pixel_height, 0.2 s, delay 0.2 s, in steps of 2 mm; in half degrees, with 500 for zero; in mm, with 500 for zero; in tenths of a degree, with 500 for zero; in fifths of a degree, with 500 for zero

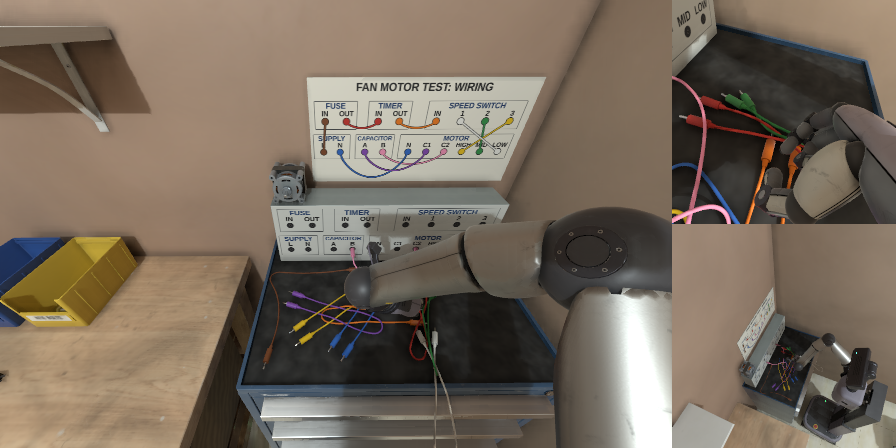R 148 502 363, 2 82 57, 96 15 -24, 9, tips 14 24 90, 15 54 92, 6 37 63, -8 34 55. Base. Head 6 38. Camera 1531, 0 61 79, 100 0 0

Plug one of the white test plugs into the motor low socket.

R434342507491505489501t501500500i500500500m500500500r500500500 E500500
